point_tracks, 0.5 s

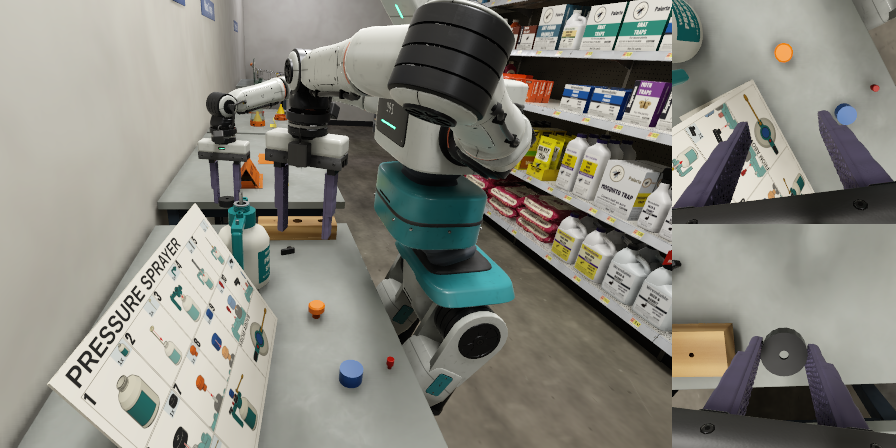R -311 -72 1093, -6 91 41, -100 -6 -1, 45. L -57 5 684, -7 91 41, 96 17 -22, 71. Base. Camera 536, 6 -91 -41
0: (223.9, 156.7, 1.044)
1: (237.7, 198.7, 1.093)
2: (214.8, 197.2, 1.093)
10: (305.7, 160.4, 0.634)
11: (327.7, 230.4, 0.673)
12: (279.7, 221.5, 0.694)
base: (0.000, 0.000, 0.000)

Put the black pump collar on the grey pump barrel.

0: (226.2, 120.8, 0.928)
1: (238.3, 166.7, 0.999)
2: (218.8, 170.8, 0.956)
10: (305.6, 160.4, 0.634)
11: (327.7, 230.4, 0.673)
12: (279.6, 221.6, 0.694)
